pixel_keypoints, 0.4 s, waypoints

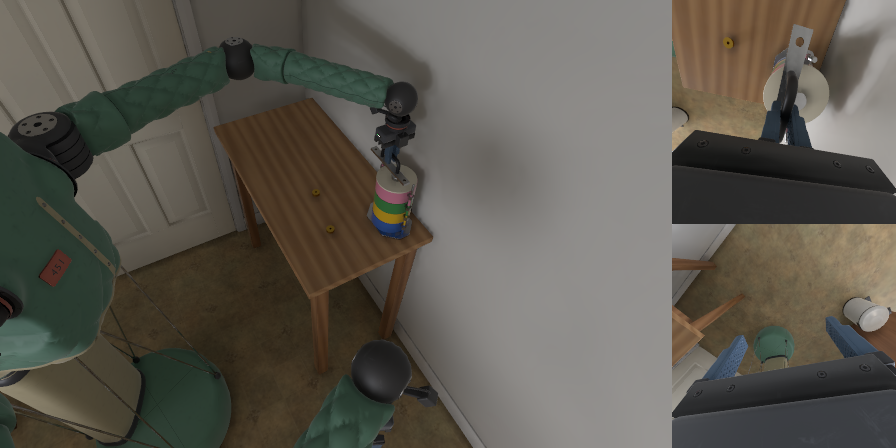R 62 346 756, -2 63 78, 6 78 -63, 110. L 168 -201 1235, -2 63 78, 87 -37 32, 11. Base. Camera 1129, 2 -63 -78

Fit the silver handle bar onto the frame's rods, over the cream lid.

R538745500528722500536833500 L563357493560403492554406495 B500500500
